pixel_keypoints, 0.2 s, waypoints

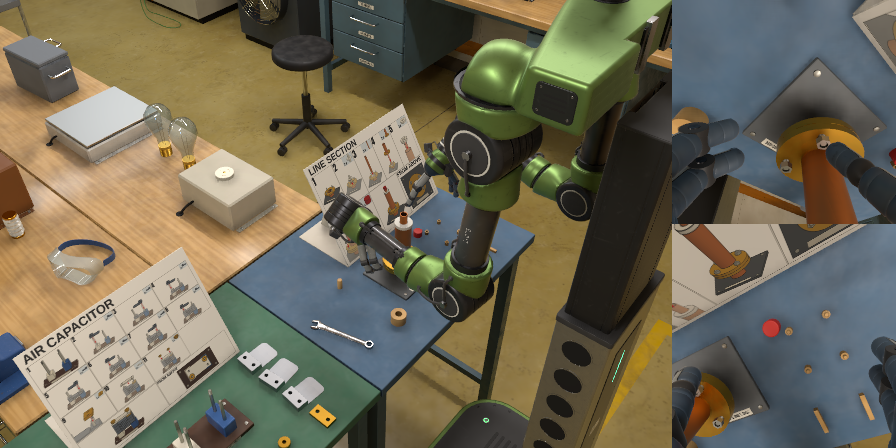R 265 -77 1859, -10 74 67, 89 -23 39, 126, tips 0 -74 145, 12 74 146, -12 74 146. L 105 86 1741, 35 71 61, 10 -68 73, 62, tips 0 40 140, 12 -41 142, -12 -37 140. Base. Camera 2200, -4 -75 -66

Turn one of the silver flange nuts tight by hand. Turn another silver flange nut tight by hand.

R588424499561488496610476483t500499500i500500500m500500500 L527509498541532508542584488t500526506i500474504m500475506 B500500500
